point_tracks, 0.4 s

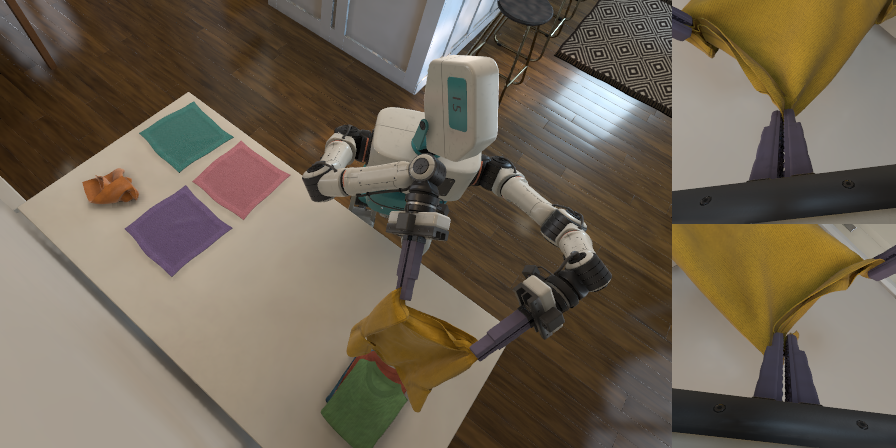R 137 141 822, -21 97 -10, 59 5 -80, 4. L 275 244 781, -81 59 -1, 48 67 56, 3. Base. Camera 2128, 9 -47 -88
0: (414.1, 234.7, 0.834)
1: (398.4, 291.5, 0.832)
2: (407.0, 293.7, 0.813)
10: (528.8, 313.3, 0.782)
11: (480.0, 353.1, 0.787)
12: (476.6, 347.1, 0.775)
base: (0.000, 0.000, 0.000)

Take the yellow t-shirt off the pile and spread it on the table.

0: (415.2, 234.0, 0.833)
1: (399.5, 291.0, 0.829)
2: (407.4, 293.0, 0.812)
10: (529.7, 312.6, 0.780)
11: (480.9, 352.3, 0.785)
12: (477.8, 346.9, 0.773)
